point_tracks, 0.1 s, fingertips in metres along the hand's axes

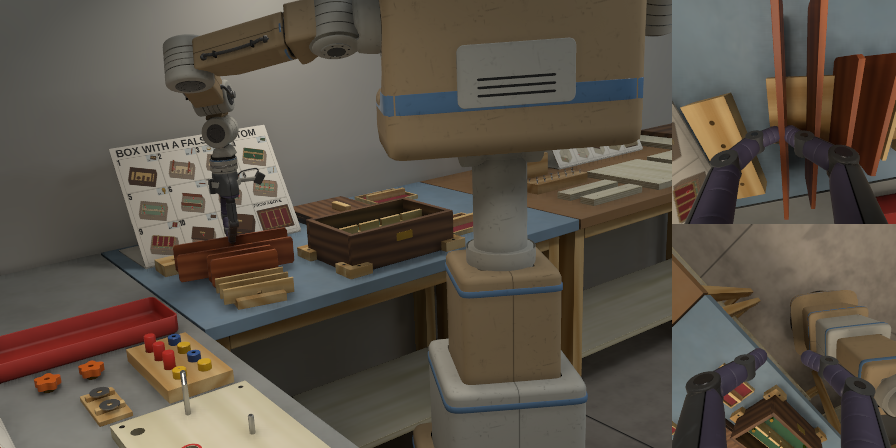R 522 -193 1698, 7 96 27, -13 28 -95, 34, tips 0 -25 146, 0 25 147. L -232 28 1738, 6 96 27, 35 23 -91, 0, tips 0 6 145, 0 -9 146. Base. Camera 1381, -7 -96 -27
0: (576.6, 77.9, 1.665)
1: (573.9, 131.8, 1.724)
2: (578.0, 136.0, 1.672)
3 thumb: (0.000, -0.025, 0.146)
4 index: (0.000, 0.025, 0.147)
10: (224.7, 182.6, 1.706)
11: (231.2, 236.6, 1.729)
12: (229.2, 234.3, 1.747)
13 thumb: (0.000, 0.006, 0.145)
14 index: (0.000, -0.009, 0.146)
base: (0.000, 0.000, 0.000)

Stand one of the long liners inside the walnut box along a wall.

0: (576.7, 77.9, 1.665)
1: (574.0, 131.7, 1.724)
2: (578.1, 136.0, 1.672)
3 thumb: (0.000, -0.026, 0.147)
4 index: (0.000, 0.026, 0.147)
10: (224.5, 168.5, 1.697)
11: (230.9, 222.9, 1.720)
12: (229.0, 220.8, 1.738)
13 thumb: (0.000, -0.020, 0.128)
14 index: (0.000, 0.031, 0.117)
